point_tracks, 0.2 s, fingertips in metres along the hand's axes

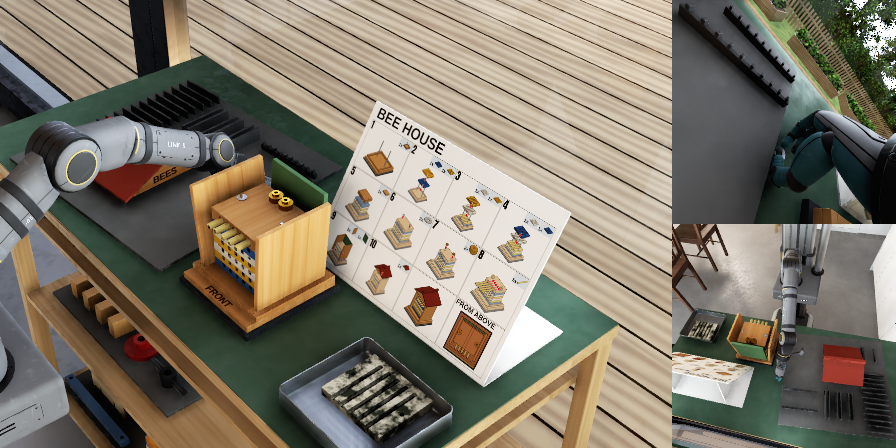R -128 -9 1884, 2 82 57, 85 -31 43, 6, tips 15 25 91, 15 51 92, 6 37 62. Base. Camera 1131, 1 -80 -60
0: (263.3, 163.9, 1.816)
1: (260.8, 220.5, 1.879)
2: (273.1, 216.1, 1.890)
3 thumb: (0.015, 0.025, 0.091)
4 index: (0.015, 0.051, 0.092)
5 middle: (0.006, 0.037, 0.062)
base: (0.000, 0.000, 0.000)

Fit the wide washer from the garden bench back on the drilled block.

0: (263.5, 164.0, 1.816)
1: (262.5, 220.1, 1.880)
2: (271.8, 216.8, 1.888)
3 thumb: (0.015, 0.028, 0.088)
4 index: (0.016, 0.047, 0.089)
5 middle: (0.006, 0.037, 0.059)
